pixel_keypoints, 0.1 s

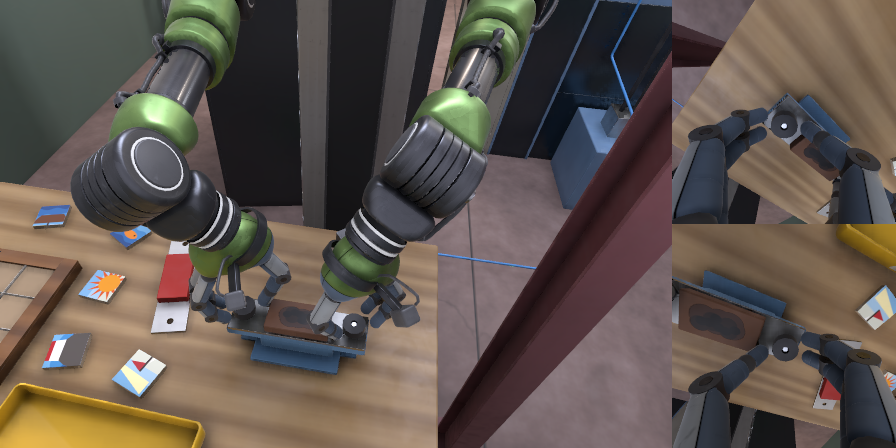R -119 101 554, -4 68 73, -95 20 -23, 36, tips 0 -26 145, 12 27 146, -12 27 146. L 23 123 543, -3 68 73, -87 35 -35, 36, tips 0 27 145, 12 -26 146, -12 -26 146. Base. Camera 558, 4 -68 -73

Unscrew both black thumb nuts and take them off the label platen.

R395525497430623478386606517t500499500m500500500 L524554497493639516541644478t500500500i500500500m500500500 B500500500
